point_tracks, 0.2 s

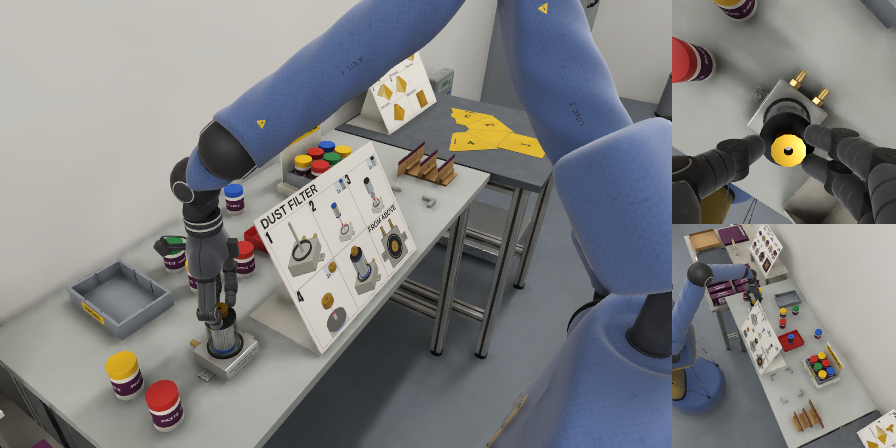R -213 153 904, 0 83 56, 1 -56 83, 34, tips 0 -29 176, 15 28 177, -15 28 178. Base. Camera 774, 1 -83 -56
0: (208.6, 254.9, 0.836)
1: (214.7, 318.0, 0.881)
2: (220.7, 297.0, 0.926)
3: (0.000, -0.029, 0.176)
4: (0.015, 0.028, 0.177)
5: (-0.015, 0.028, 0.178)
base: (0.000, 0.000, 0.000)

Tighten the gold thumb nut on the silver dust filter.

0: (210.0, 254.2, 0.838)
1: (221.8, 315.2, 0.887)
2: (215.4, 298.8, 0.922)
3: (0.000, -0.025, 0.176)
4: (0.015, 0.024, 0.177)
5: (-0.015, 0.024, 0.178)
